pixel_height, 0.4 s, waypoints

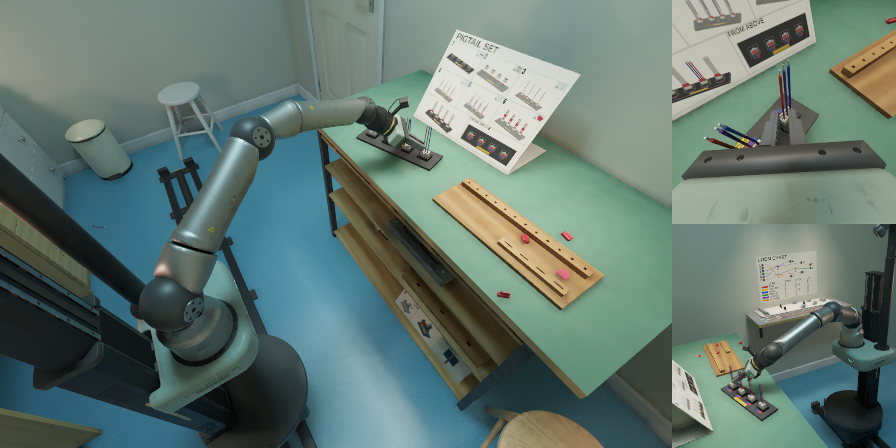R 220 638 834, 80 60 -1, 0 -1 -100, 12. Base. Camera 697, -6 77 64, 100 8 0

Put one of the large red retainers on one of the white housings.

R414147064482484500524 B500499500
